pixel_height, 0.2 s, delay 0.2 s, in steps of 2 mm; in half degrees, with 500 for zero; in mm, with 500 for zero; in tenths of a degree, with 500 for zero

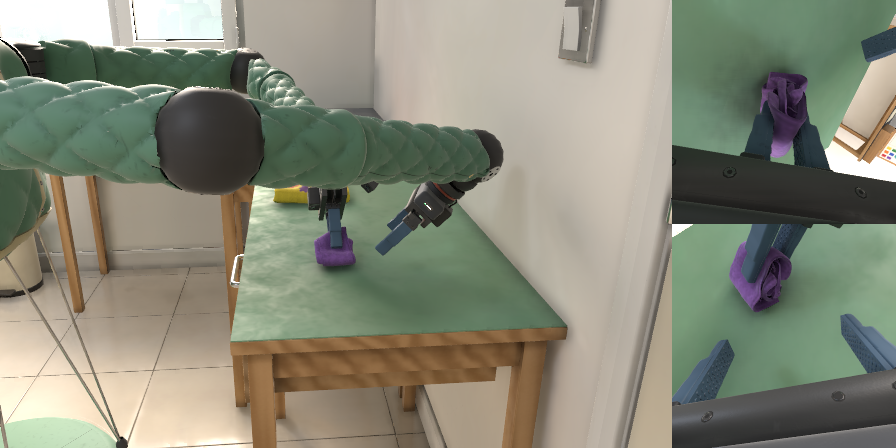R 97 385 971, -65 74 17, 26 0 97, 106. L -1 409 982, 8 72 -69, 9 -69 -72, 18. Base. Camera 1220, 0 35 94, 100 0 0

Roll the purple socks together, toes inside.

R389234418 L334242406471500496499 B500500500
